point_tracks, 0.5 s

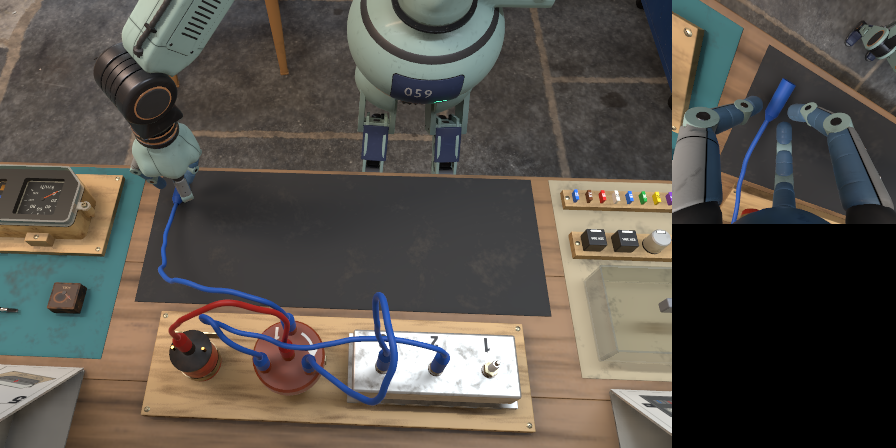R -254 -66 862, -5 41 91, 100 7 2, 25, tips 0 -34 146, 12 6 147, -12 7 147. Base. Camera 772, -1 -46 -89
0: (162.3, 142.7, 0.752)
1: (166.7, 181.8, 0.861)
2: (194.3, 183.7, 0.862)
3: (0.000, -0.034, 0.146)
4: (0.012, 0.006, 0.147)
5: (-0.012, 0.007, 0.147)
base: (0.000, 0.000, 0.000)

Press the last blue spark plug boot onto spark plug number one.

0: (167.6, 148.5, 0.774)
1: (169.8, 188.5, 0.880)
2: (196.9, 190.6, 0.881)
4: (0.012, 0.007, 0.147)
